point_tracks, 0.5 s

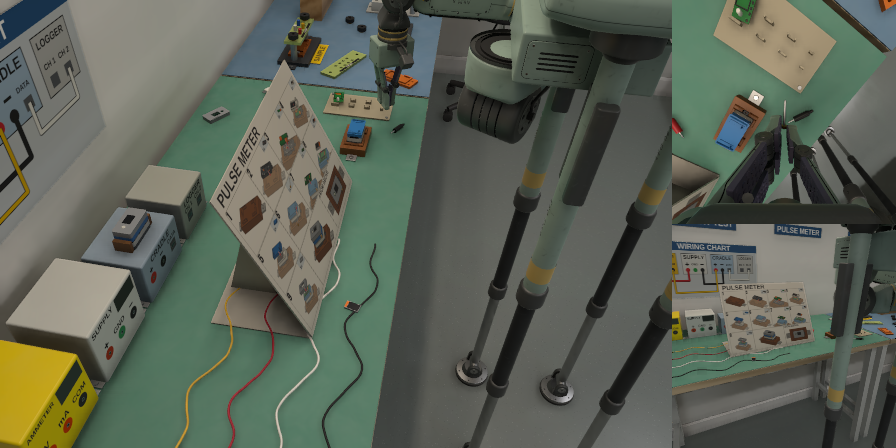R 118 -289 1343, -1 73 68, 93 -24 27, 6. Base. Camera 1550, 1 -73 -68
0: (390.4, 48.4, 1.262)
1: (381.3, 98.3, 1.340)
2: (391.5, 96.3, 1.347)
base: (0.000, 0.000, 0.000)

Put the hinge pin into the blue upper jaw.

0: (390.1, 64.3, 1.247)
1: (385.3, 115.2, 1.321)
2: (386.9, 110.5, 1.336)
